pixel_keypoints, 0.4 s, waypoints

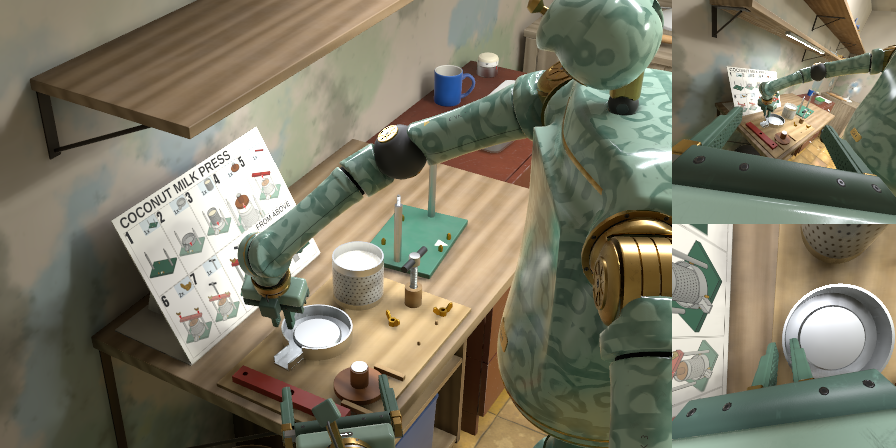R -98 181 1825, 11 62 78, 96 13 -24, 18. L 0 210 1212, -11 -48 87, 99 -12 6, 110. Base. Camera 1175, -2 -84 -54

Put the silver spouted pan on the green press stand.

R437591502442643501452646504 L510847500 B500500500
